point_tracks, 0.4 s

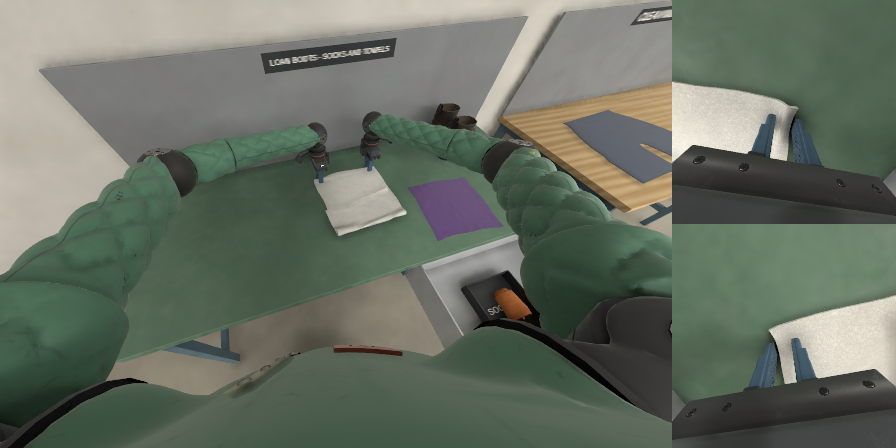R 152 -270 1054, 1 62 78, 33 73 -59, 22. L -72 -206 1008, 2 62 78, -33 -73 59, 24. Base. Head -8 54. Camera 916, 0 -58 -82
0: (370.0, 142.6, 0.960)
1: (365.5, 163.1, 1.066)
2: (369.2, 168.3, 1.041)
10: (316.7, 154.1, 0.915)
11: (317.5, 174.2, 1.022)
12: (320.4, 180.2, 0.995)
base: (0.000, 0.000, 0.000)
head: (-0.140, 0.942)

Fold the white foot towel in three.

0: (370.0, 143.2, 0.961)
1: (366.3, 164.9, 1.061)
2: (368.1, 167.4, 1.049)
10: (316.8, 154.4, 0.915)
11: (318.3, 176.0, 1.015)
12: (319.6, 178.7, 1.003)
